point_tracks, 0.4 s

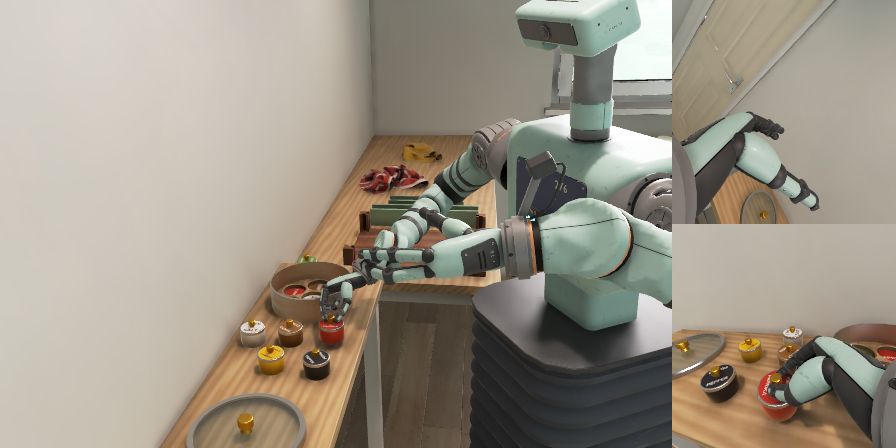R -10 200 1337, -19 88 -43, -95 -6 30, 4, tips 13 27 104, 13 50 105, 5 37 59. L 69 13 695, -67 -23 71, 71 -50 50, 81, tips 13 10 103, 18 -89 104, 3 -89 105. Base. Camera 746, -6 -93 -37
0: (340.8, 265.4, 1.389)
1: (335.5, 317.2, 1.334)
2: (324.8, 316.0, 1.341)
3: (0.013, 0.027, 0.104)
4: (0.013, 0.050, 0.105)
5: (0.005, 0.037, 0.059)
10: (488.0, 264.8, 0.610)
11: (426.1, 212.2, 0.720)
12: (366.4, 258.1, 0.670)
13: (0.013, 0.010, 0.103)
14: (0.018, -0.089, 0.104)
15: (0.003, -0.089, 0.105)
base: (0.000, 0.000, 0.000)

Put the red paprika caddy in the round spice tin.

0: (340.9, 235.3, 1.392)
1: (326.0, 284.8, 1.343)
2: (318.1, 283.1, 1.353)
3: (0.014, 0.035, 0.102)
4: (0.014, 0.042, 0.103)
5: (0.005, 0.037, 0.054)
10: (488.1, 264.8, 0.610)
11: (426.1, 212.2, 0.720)
12: (366.4, 258.0, 0.670)
